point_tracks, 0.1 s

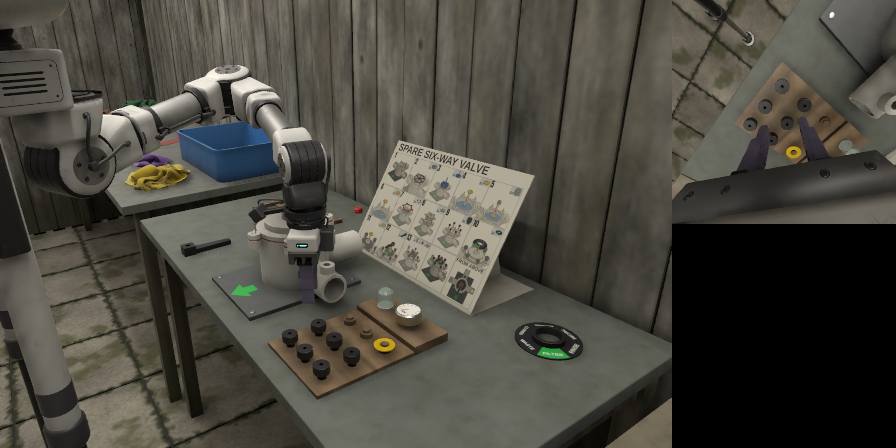R -45 111 874, 3 93 37, 7 -37 93, 40. Base. Camera 1310, -3 -93 -37
0: (305.1, 223.0, 0.830)
1: (306.6, 296.6, 0.846)
2: (310.8, 279.5, 0.902)
base: (0.000, 0.000, 0.000)

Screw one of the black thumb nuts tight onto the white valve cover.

0: (310.8, 250.3, 0.794)
1: (312.9, 326.7, 0.810)
2: (315.1, 307.2, 0.866)
